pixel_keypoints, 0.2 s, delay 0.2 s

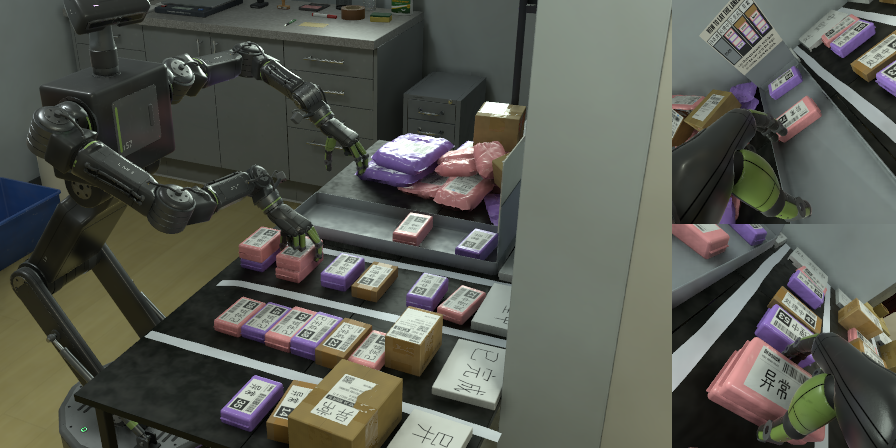R -92 75 2134, 8 90 42, 90 12 -43, 83, tips 15 -2 125, 24 96 126, 6 96 125, -10 40 66, -22 39 59. L 25 -154 2291, 9 90 42, -90 -11 43, 84, tips 15 3 124, 24 -96 125, 6 -96 125, -10 -40 66, -22 -39 59. Base. Camera 1073, -2 -89 -45

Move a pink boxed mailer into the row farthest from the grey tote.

R459478500448537499480545501t500504500i500496500m500495501r500500499l501500500 L504354500490413501526418499t500500500i500499500m500499500r500500500l501500499
